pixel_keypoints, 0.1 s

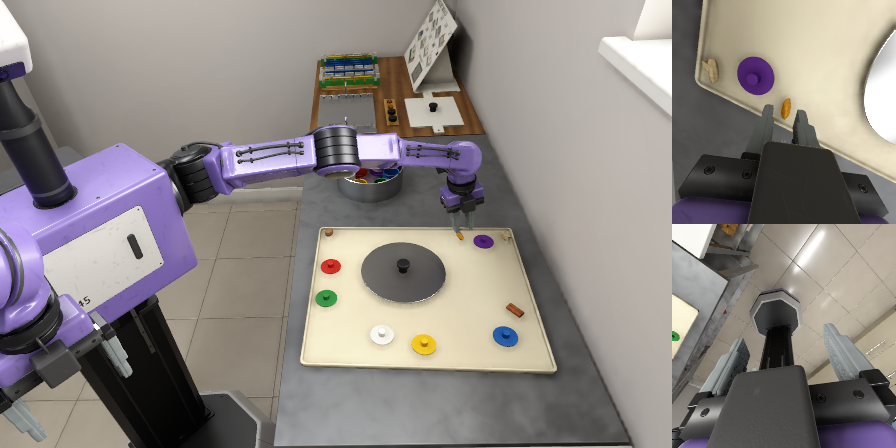R -301 199 549, 6 76 64, -67 50 -54, 94. L 329 1 1216, 19 73 65, -96 28 -3, 27. Base. Camera 857, -6 -76 -64

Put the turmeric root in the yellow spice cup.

R196657500 L624457514616514513633506513 B500500500
